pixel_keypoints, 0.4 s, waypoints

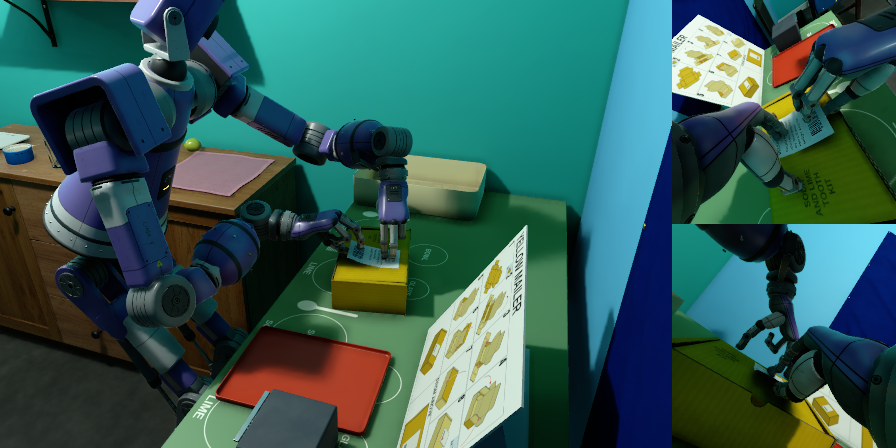R 40 50 1183, 73 65 21, 66 -60 -45, 14, tips 15 31 124, 23 60 125, 6 60 125, -10 42 61. L 113 39 1212, 2 80 60, -2 -60 80, 69, tips 15 -4 125, 24 -89 126, 7 -88 125, -10 -40 66. Base. Camera 1461, -2 -88 -47

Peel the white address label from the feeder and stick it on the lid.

R482471494506540503521527502t500498500i500501500m500501500r500499505 L552464503547508506551549503t500500500i500498499m499492501r500500500 B500500500
